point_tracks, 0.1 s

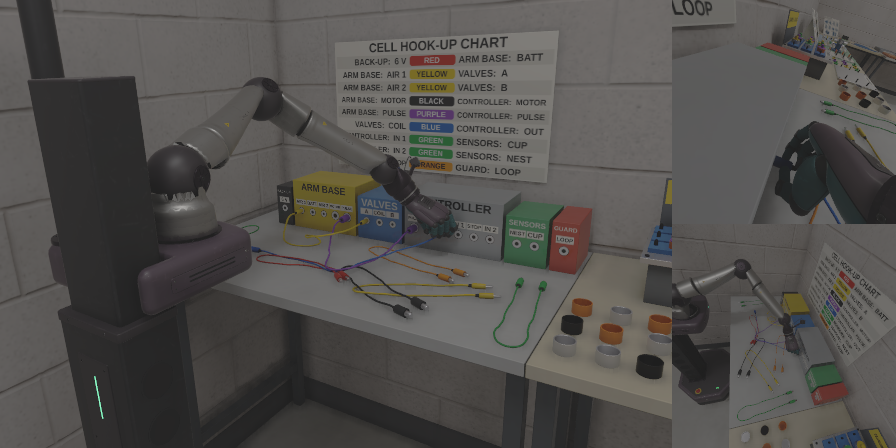R 274 34 1425, 25 79 56, 81 15 -57, 1, tips 15 35 106, 18 58 109, 6 45 63, -11 44 56, -22 42 50. Base. Camera 509, -4 -96 -29
0: (432.5, 198.6, 1.358)
1: (435.7, 235.3, 1.431)
2: (443.1, 236.6, 1.419)
3: (0.015, 0.035, 0.106)
4: (0.018, 0.058, 0.109)
5: (0.006, 0.045, 0.063)
6: (-0.011, 0.044, 0.056)
7: (-0.022, 0.042, 0.050)
base: (0.000, 0.000, 0.000)

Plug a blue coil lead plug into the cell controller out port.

0: (431.4, 202.1, 1.347)
1: (436.4, 235.0, 1.430)
2: (443.6, 236.1, 1.419)
3: (0.020, 0.057, 0.092)
4: (0.023, 0.037, 0.093)
6: (-0.011, 0.044, 0.055)
7: (-0.022, 0.042, 0.051)
